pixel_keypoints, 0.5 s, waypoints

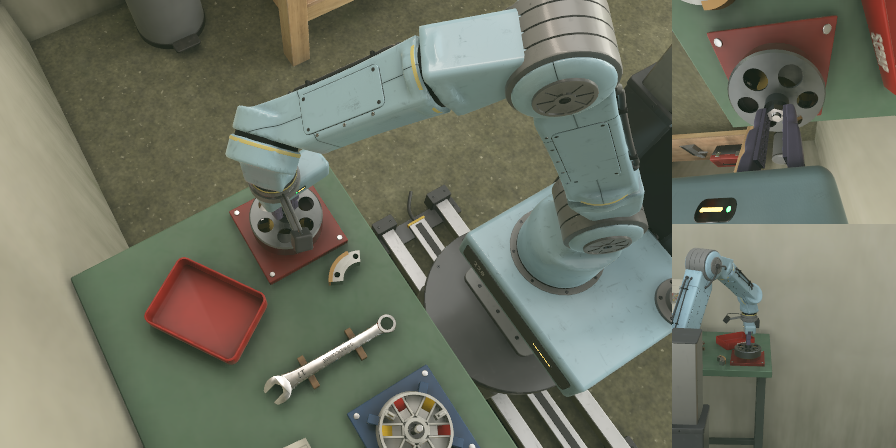R -83 -21 868, -1 40 92, -80 55 -25, 16. Camera 1692, 1 -39 -92

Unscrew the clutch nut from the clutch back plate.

R441421497447470497449488498
